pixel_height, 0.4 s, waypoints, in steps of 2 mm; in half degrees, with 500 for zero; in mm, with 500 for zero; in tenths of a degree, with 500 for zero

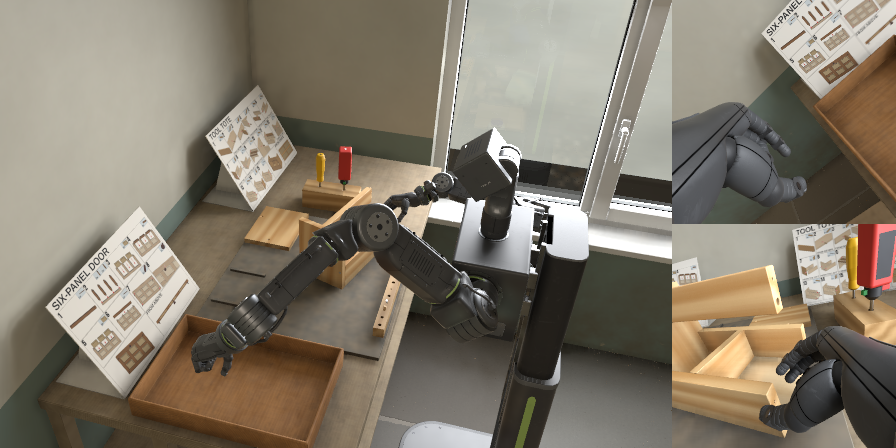R 183 1218 1716, -48 57 -66, -83 -6 55, 33, tips 12 16 105, 17 62 105, 3 62 105, -10 63 102, -23 65 92. L -226 1022 921, 0 100 0, 96 0 -29, 14, tips 13 -21 104, 13 -58 105, 5 -37 62, -8 -34 56, -18 -32 50. Base. Camera 2134, 1 58 81, 100 -2 0

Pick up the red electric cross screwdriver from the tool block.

R388218458t500500500i500500500m500500500r500500500l500500500 L214368556500500500499t500500500i499500500m500500500r500500500l500500500 B500500500
